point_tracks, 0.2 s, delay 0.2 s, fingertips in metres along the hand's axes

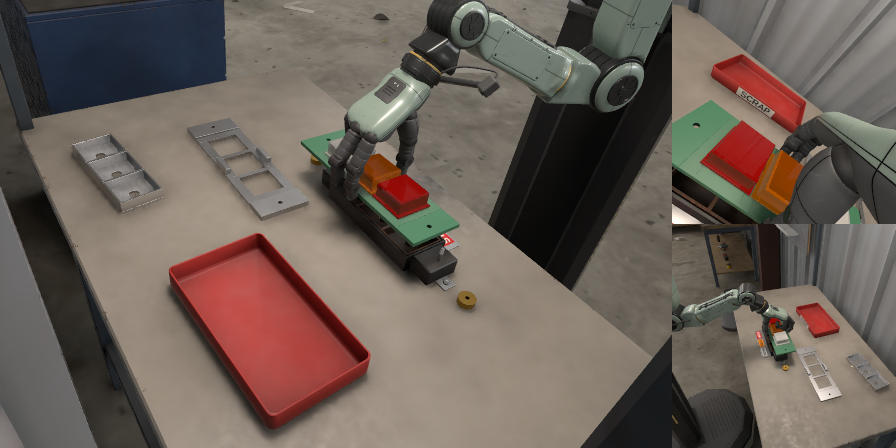R 62 -75 874, -10 75 65, -82 30 -48, 87, tips 20 3 149, 31 109 150, 9 109 150, -13 50 69. Base. Camera 597, 10 -75 -65
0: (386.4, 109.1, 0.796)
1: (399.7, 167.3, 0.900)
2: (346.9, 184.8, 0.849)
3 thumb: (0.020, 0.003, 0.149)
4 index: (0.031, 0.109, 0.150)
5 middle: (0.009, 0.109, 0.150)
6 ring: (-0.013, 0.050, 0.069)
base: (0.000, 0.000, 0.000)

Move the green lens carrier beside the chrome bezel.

0: (336.7, 90.2, 0.818)
1: (351.8, 150.0, 0.919)
2: (305.2, 163.9, 0.875)
3 thumb: (0.021, 0.023, 0.149)
4 index: (0.031, 0.098, 0.150)
5 middle: (0.008, 0.100, 0.149)
6 ring: (-0.013, 0.051, 0.067)
